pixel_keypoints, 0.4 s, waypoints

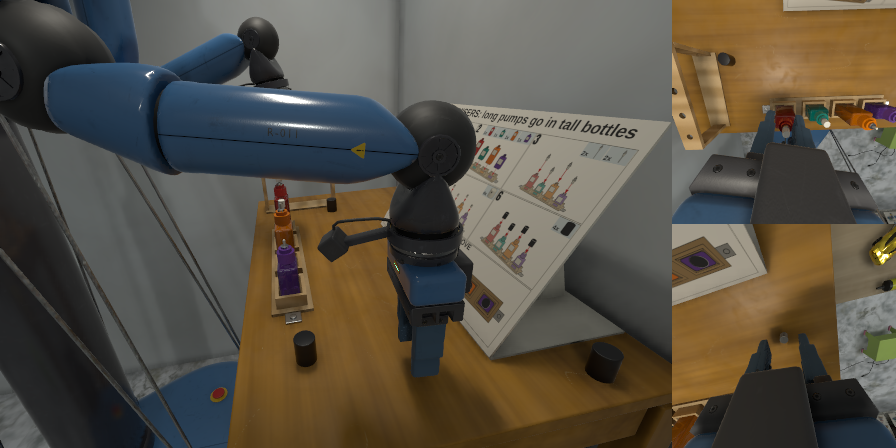R 92 139 362, 6 91 40, 8 39 -91, 41. L -94 -137 676, 22 90 38, -3 40 -92, 27. Base. Camera 315, -5 -92 -40

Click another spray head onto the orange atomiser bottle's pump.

R585542501 L486329562497416556500409552 B500500500
